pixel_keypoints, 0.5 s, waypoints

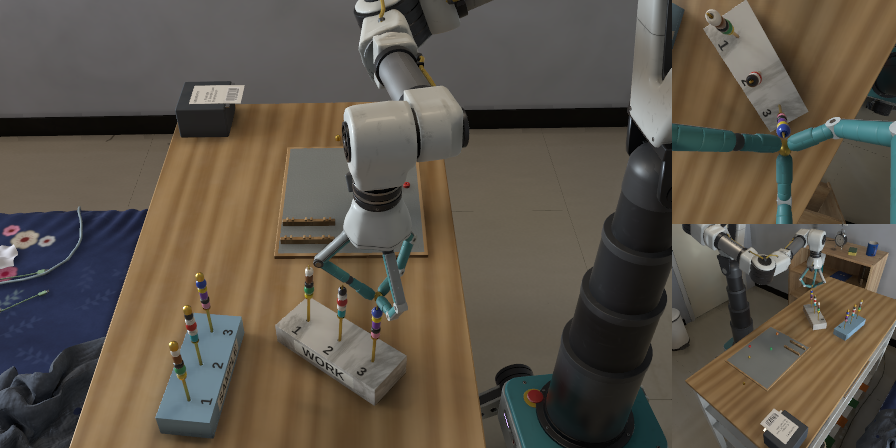R 59 119 1028, 4 75 66, 98 8 -15, 8, tips 0 -9 167, 9 5 167, -9 6 167. Base. Camera 1729, -4 -75 -66

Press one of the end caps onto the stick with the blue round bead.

R539537505533627504546629505t500502500i496498498m504498498 B500500500
